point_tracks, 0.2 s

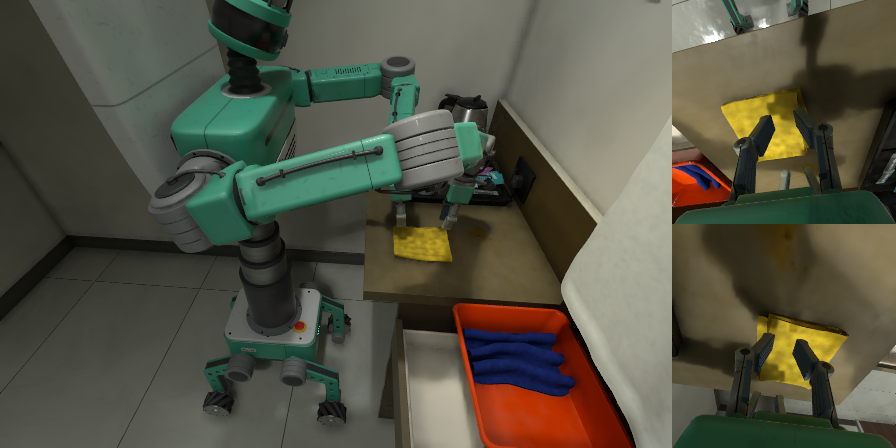R 296 -8 889, -8 77 64, -9 63 -77, 26. L 177 -15 901, 14 77 62, 9 -64 77, 27. Base. Camera 1400, -1 -77 -64
0: (458.8, 182.4, 0.812)
1: (443.3, 214.7, 0.906)
2: (446.2, 225.4, 0.871)
10: (398.7, 180.2, 0.826)
11: (399.3, 212.3, 0.919)
12: (400.3, 223.0, 0.883)
base: (0.000, 0.000, 0.000)

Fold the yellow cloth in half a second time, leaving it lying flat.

0: (458.1, 187.1, 0.821)
1: (442.8, 218.5, 0.916)
2: (445.6, 229.3, 0.881)
10: (397.9, 184.8, 0.834)
11: (398.5, 216.1, 0.926)
12: (399.4, 226.9, 0.890)
